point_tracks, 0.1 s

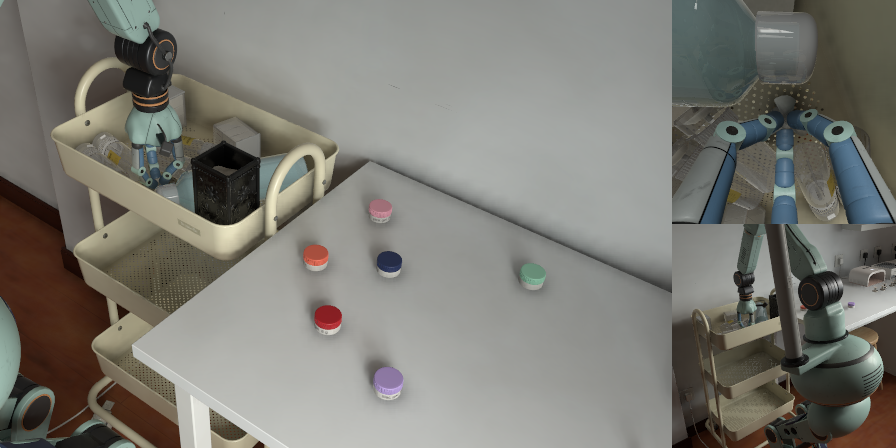R -318 -83 1404, -6 79 62, -99 -11 4, 5, tips 0 -9 148, 9 6 148, -9 6 148. Base. Camera 821, 6 -78 -62
0: (151.6, 118.5, 1.330)
1: (163.8, 177.5, 1.404)
2: (150.3, 176.0, 1.405)
3: (0.000, -0.009, 0.148)
4: (0.009, 0.006, 0.148)
5: (-0.009, 0.006, 0.148)
base: (0.000, 0.000, 0.000)

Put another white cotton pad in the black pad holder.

0: (150.6, 108.2, 1.318)
1: (161.7, 168.1, 1.391)
2: (150.5, 166.9, 1.392)
3: (0.000, 0.003, 0.142)
4: (-0.005, -0.002, 0.140)
5: (0.004, -0.002, 0.140)
